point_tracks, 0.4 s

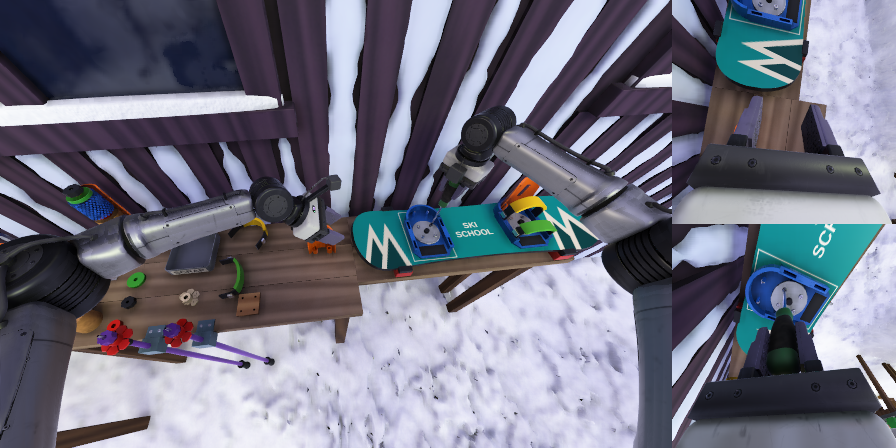R 309 -94 602, 0 58 82, 62 64 -45, 29. L -5 11 548, 70 34 62, 11 81 -57, 50. Base. Head -6 55. Camera 662, 0 -57 -82
0: (473.6, 149.9, 0.504)
1: (443.3, 182.7, 0.613)
2: (459.0, 193.1, 0.591)
10: (292.2, 208.4, 0.473)
11: (334.4, 239.8, 0.528)
12: (331.3, 215.8, 0.568)
base: (0.000, 0.000, 0.000)
head: (-0.107, 0.960)

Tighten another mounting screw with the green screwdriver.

0: (473.5, 150.9, 0.505)
1: (451.1, 185.6, 0.609)
2: (451.1, 191.0, 0.598)
10: (292.0, 208.5, 0.473)
11: (334.3, 239.9, 0.528)
12: (331.2, 215.9, 0.568)
